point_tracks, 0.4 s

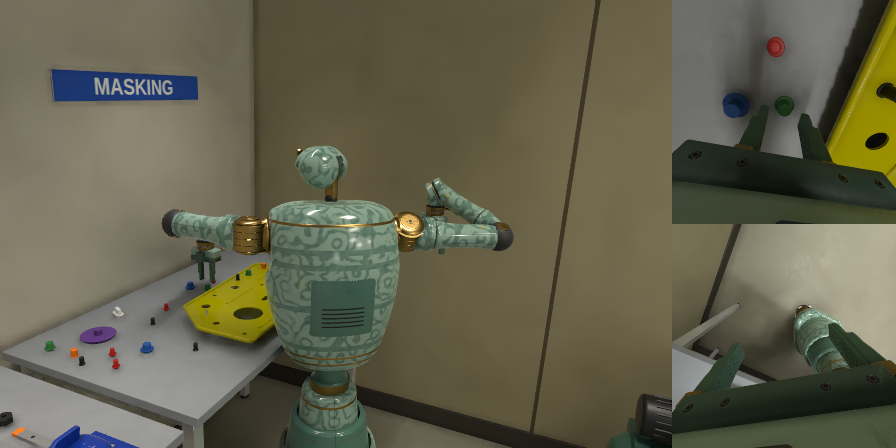R 355 82 1880, -3 97 25, 37 24 -90, 110. L -507 211 2009, -2 97 25, 91 12 -39, 39. Base. Camera 794, 3 -97 -26
0: (434.0, 213.4, 1.851)
1: (422.3, 240.4, 1.939)
2: (441.3, 250.3, 1.822)
10: (204.8, 247.4, 1.979)
11: (212.2, 277.8, 1.998)
12: (200.0, 275.3, 2.021)
base: (0.000, 0.000, 0.000)

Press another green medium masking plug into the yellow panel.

0: (434.0, 213.4, 1.851)
1: (422.3, 240.4, 1.939)
2: (441.4, 250.3, 1.822)
10: (205.3, 253.3, 1.986)
11: (212.6, 283.6, 2.004)
12: (200.4, 281.0, 2.028)
